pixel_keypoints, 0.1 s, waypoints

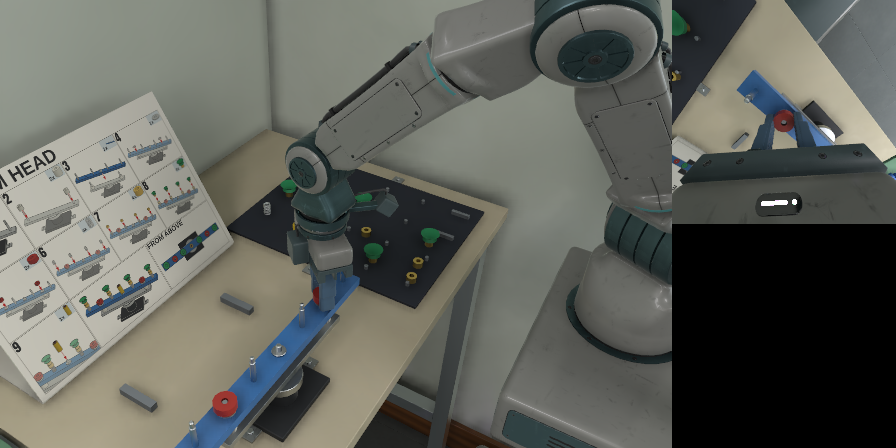R -19 99 913, -1 79 61, 32 58 -75, 27. Base. Camera 738, 2 -80 -60

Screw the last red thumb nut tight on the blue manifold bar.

R486502498478582502495620496 B500500500
